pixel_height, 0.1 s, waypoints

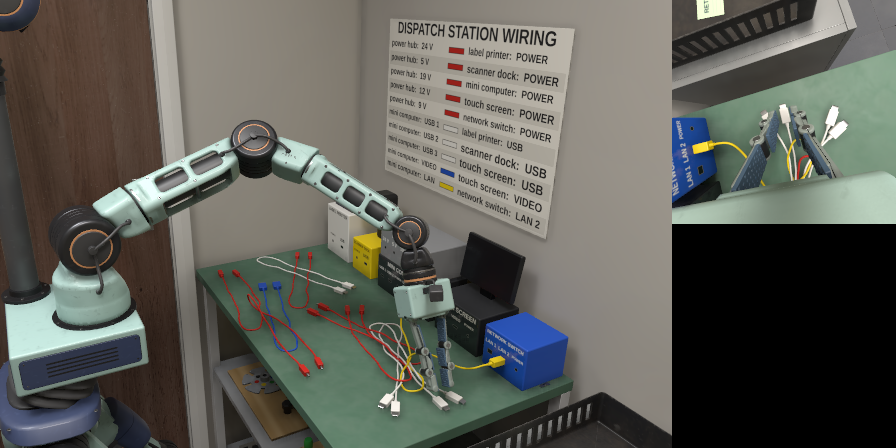R 199 672 971, 19 91 -38, -89 0 -45, 22. Base. Camera 730, 0 35 94, 100 -1 0

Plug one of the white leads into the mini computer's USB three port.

R437390028500500500500 B500500500
